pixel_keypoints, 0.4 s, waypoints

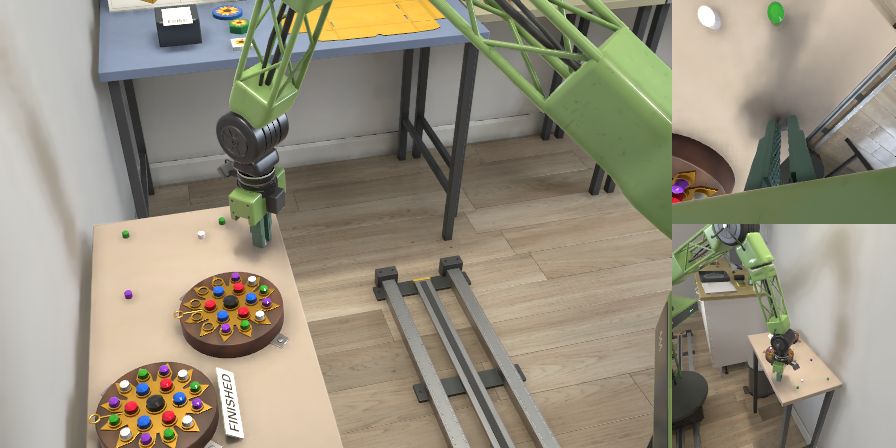R -133 36 1293, 0 78 62, 44 -56 70, 11. Camera 839, 0 -78 -63

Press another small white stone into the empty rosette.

R420433478423520482427510477
